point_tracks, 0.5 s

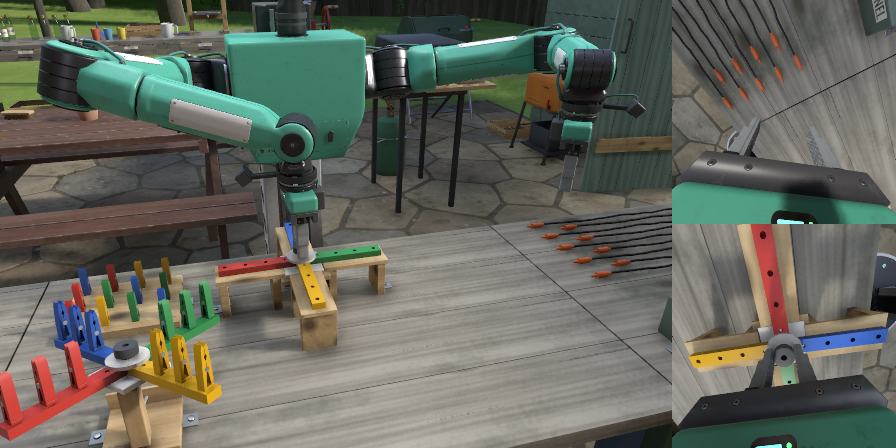R -65 43 940, 2 90 44, -26 -42 87, 29. L 457 -91 1006, 1 89 45, -42 41 -81, 68. Base. Camera 566, -1 -90 -44
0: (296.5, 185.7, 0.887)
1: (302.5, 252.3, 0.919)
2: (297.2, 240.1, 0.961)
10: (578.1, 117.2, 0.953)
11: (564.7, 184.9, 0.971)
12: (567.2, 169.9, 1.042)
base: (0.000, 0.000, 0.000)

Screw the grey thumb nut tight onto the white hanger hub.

0: (296.2, 186.6, 0.888)
1: (302.8, 254.7, 0.914)
2: (296.1, 239.3, 0.968)
10: (578.1, 117.3, 0.952)
11: (564.7, 185.0, 0.971)
12: (567.2, 170.0, 1.042)
